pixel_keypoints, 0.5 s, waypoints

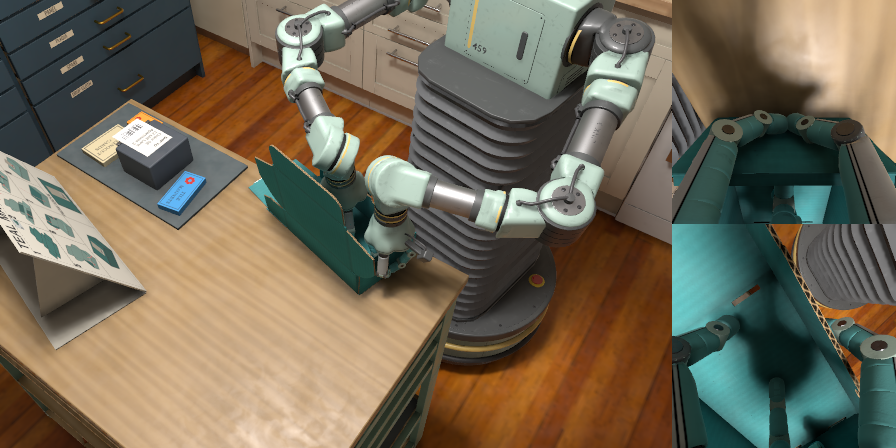R 27 -25 1326, 12 44 89, 93 26 -25, 79, tips 0 -54 146, 38 18 147, -44 16 145. L 103 85 1231, 3 67 74, -32 71 -63, 7, tips 0 11 145, 7 0 142, -14 -9 143. Base. Camera 1031, -1 -64 -77

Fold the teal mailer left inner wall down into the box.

R505446507493477506529492509i484495496m501505503 L552507506548575505552556507t500501499i500499500m499500499 B500500500
